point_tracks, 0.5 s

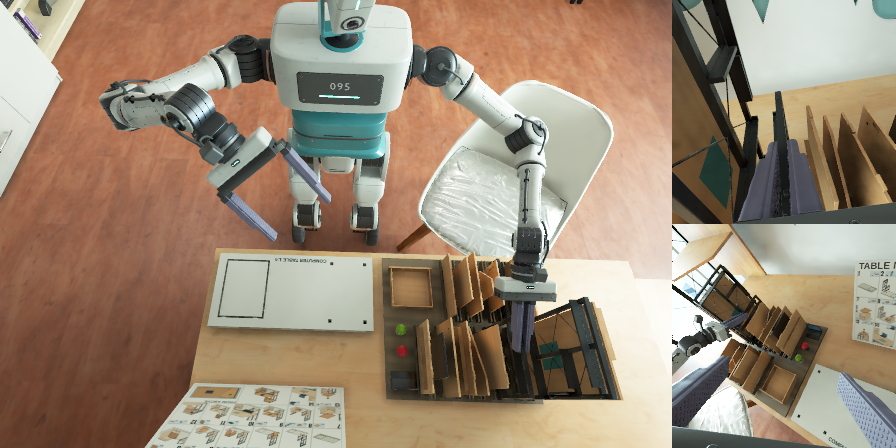R -75 -16 683, 62 66 43, -78 52 34, 128. L 453 298 869, -3 100 7, -100 -3 1, 10. Base. Camera 1108, 2 -44 -90
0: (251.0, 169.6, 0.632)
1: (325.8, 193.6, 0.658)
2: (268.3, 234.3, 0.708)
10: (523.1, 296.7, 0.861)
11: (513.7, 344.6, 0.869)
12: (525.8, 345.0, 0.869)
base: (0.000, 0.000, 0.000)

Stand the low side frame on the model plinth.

0: (250.8, 169.4, 0.632)
1: (325.7, 193.3, 0.658)
2: (268.2, 234.1, 0.708)
10: (534.1, 280.4, 0.784)
11: (528.2, 333.3, 0.793)
12: (537.5, 333.4, 0.792)
